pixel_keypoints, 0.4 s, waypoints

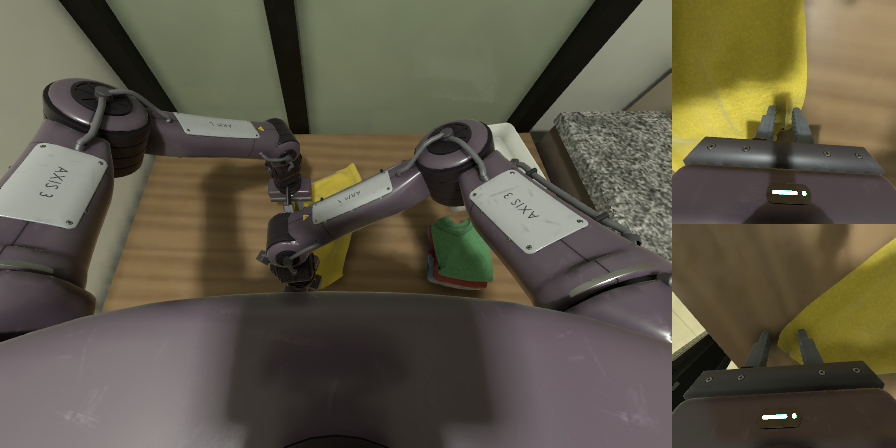R -78 164 710, 1 42 91, 32 -86 39, 40. L -121 -50 812, 0 43 90, -100 3 -1, 23. Base. Head 0 64. Camera 723, 0 -43 -90

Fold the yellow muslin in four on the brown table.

R465573507467600511473579500 L453440504454475503464474503 B499500500
